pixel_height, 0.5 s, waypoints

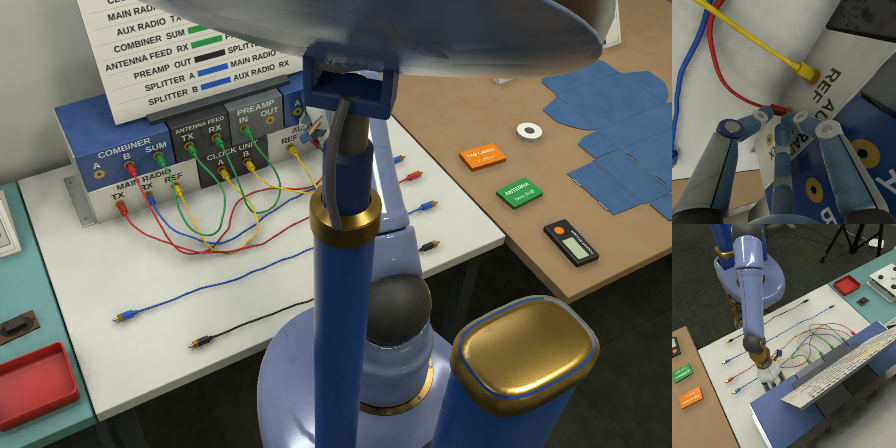R -20 958 1165, -21 90 38, -44 -43 79, 8, tips 0 -23 152, 7 1 144, -6 1 144. Base. Camera 1024, 1 73 68, 100 -2 0

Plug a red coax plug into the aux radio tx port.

R325130089500515500519t500503495i513509503m486509503 B500500500
